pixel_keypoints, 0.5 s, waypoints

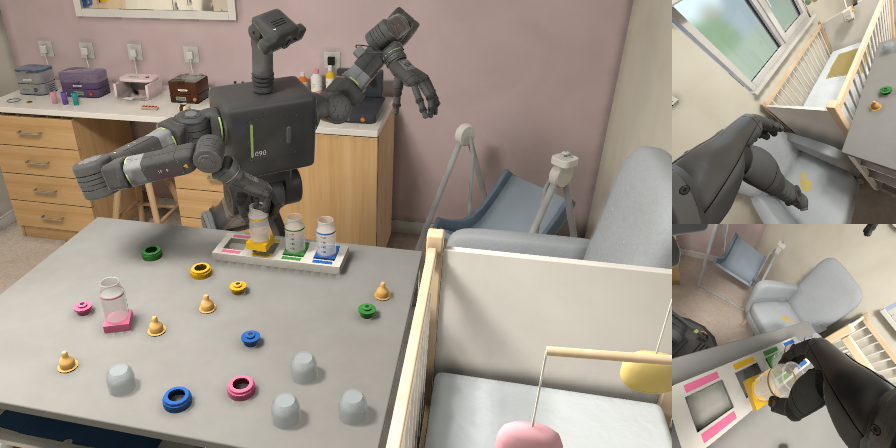R -200 -18 1552, 2 88 47, 95 -16 27, 43, tips 15 17 124, 24 76 125, 6 75 125, -10 42 56, -22 41 51. L 200 -298 1606, 12 93 35, -60 -20 77, 96, tips 15 12 123, 21 -106 124, 4 -106 125, -13 -107 122, -28 -104 102. Base. Camera 848, -2 -88 -47

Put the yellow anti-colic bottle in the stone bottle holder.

R423425519418489518436484518t502527493i498485497m501487496r500500500l501499501 L570264500 B500500500
